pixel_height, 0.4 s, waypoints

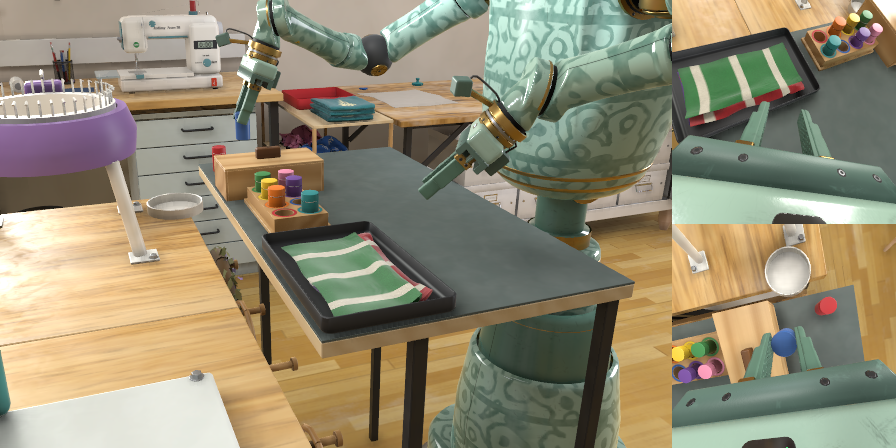R -193 291 1391, -35 93 -13, -36 0 93, 29. L 143 304 970, -69 71 16, 24 1 97, 39. Base. Camera 427, 0 35 94, 100 -1 0

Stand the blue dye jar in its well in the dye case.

R273125147500500500497 L430184123 B500500500
